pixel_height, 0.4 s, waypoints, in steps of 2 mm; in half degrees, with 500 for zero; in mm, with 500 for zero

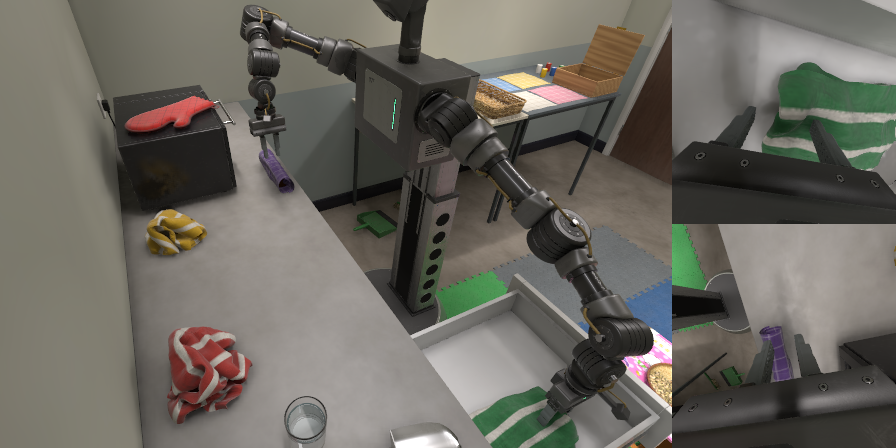R -216 657 1200, 7 98 -16, -90 0 -43, 30. L 526 943 456, -10 99 -4, -90 -10 -42, 76. Camera 1739, 0 63 78, 100 0 0

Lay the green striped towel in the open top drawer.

R271152541 L554413396501500499500
